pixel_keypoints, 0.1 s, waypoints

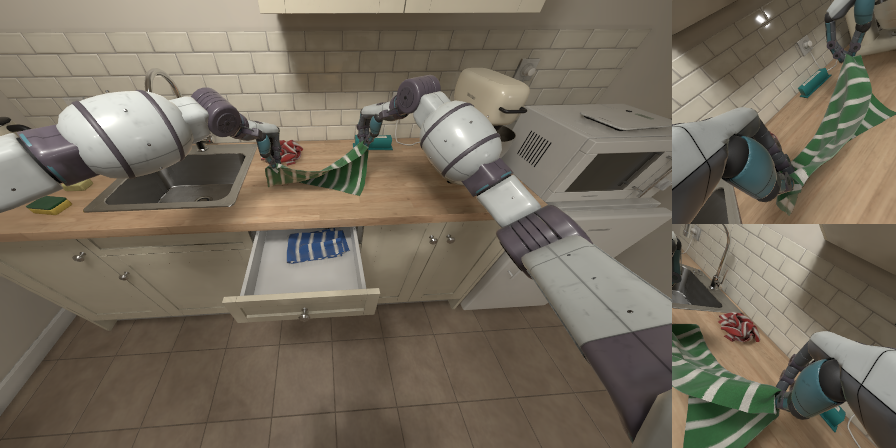R 111 -299 810, -13 54 83, -49 -76 42, 0, tips 23 54 153, 30 74 154, 6 64 156. L -208 -215 761, 6 58 81, -34 77 -53, 0, tips 20 -46 154, 30 -62 155, 6 -62 153. Base. Head -5 45. Camera 1447, 0 -71 -71

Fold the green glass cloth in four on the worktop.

R537317482531370482528365483t500513495i500493498m501493497 L422340481433394486436389486t503482494i499511496m500503499 B500500500
